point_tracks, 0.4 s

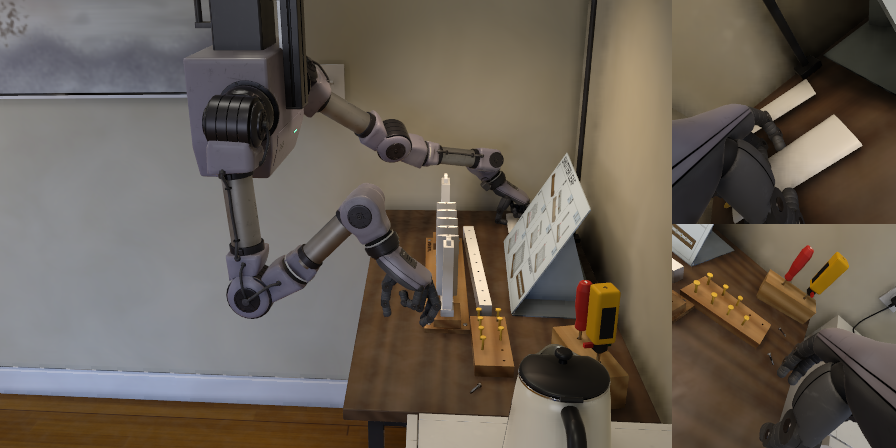R 133 170 1430, -10 93 35, 98 16 -14, 54, tips 15 12 124, 24 81 126, 5 81 125, -11 40 66, -27 38 59. L 529 5 2227, 4 93 37, -99 -1 13, 26, tips 15 -19 108, 24 -76 109, 5 -44 72, -11 -40 63, -27 -38 58. Base. Camera 853, -3 -93 -37
0: (413.9, 254.6, 1.388)
1: (385.8, 309.1, 1.435)
2: (424.4, 316.1, 1.424)
3: (0.015, 0.012, 0.124)
4: (0.024, 0.081, 0.126)
5: (0.005, 0.081, 0.125)
6: (-0.011, 0.040, 0.066)
7: (-0.027, 0.038, 0.059)
10: (515.8, 186.4, 2.183)
11: (506.0, 224.8, 2.230)
12: (521.9, 224.9, 2.224)
13: (0.015, -0.019, 0.108)
14: (0.024, -0.076, 0.109)
15: (0.005, -0.044, 0.072)
16: (-0.011, -0.040, 0.063)
17: (-0.027, -0.038, 0.058)
base: (0.000, 0.000, 0.000)

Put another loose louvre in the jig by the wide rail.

0: (413.7, 254.6, 1.388)
1: (385.6, 309.2, 1.435)
2: (424.2, 316.1, 1.424)
4: (0.024, 0.082, 0.126)
5: (0.005, 0.082, 0.125)
10: (515.2, 182.0, 2.177)
11: (508.1, 220.5, 2.224)
12: (518.3, 220.6, 2.220)
13: (0.016, -0.027, 0.107)
14: (0.024, -0.069, 0.108)
15: (0.005, -0.044, 0.067)
16: (-0.011, -0.040, 0.059)
17: (-0.027, -0.038, 0.054)
